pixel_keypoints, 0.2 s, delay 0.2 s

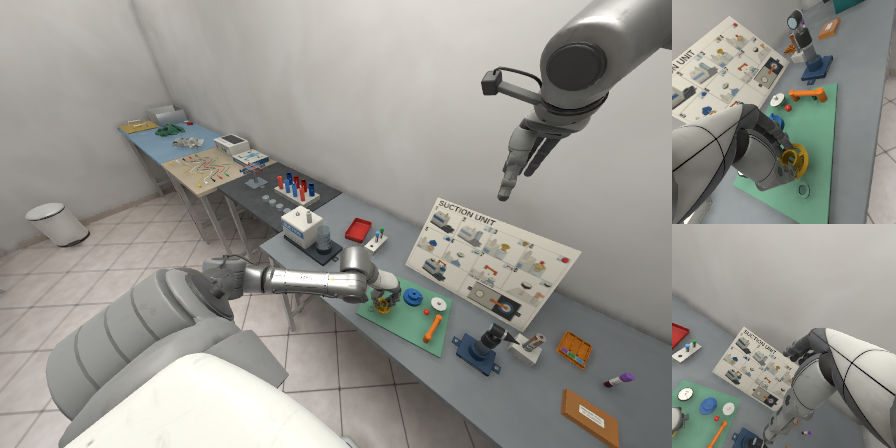R 324 -85 424, 0 76 65, 65 -49 58, 104, tips 9 -10 133, 25 112 135, 7 113 135, -11 113 131. L 159 260 745, -1 76 65, -99 10 -13, 21, tips 15 -31 134, 26 -69 136, 7 -67 135, -11 -44 66. Base. Camera 741, 0 -76 -65

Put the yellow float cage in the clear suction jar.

R707329501 L552579489543613492550610489t501488497i499508498m500504499r500498495 B500500500
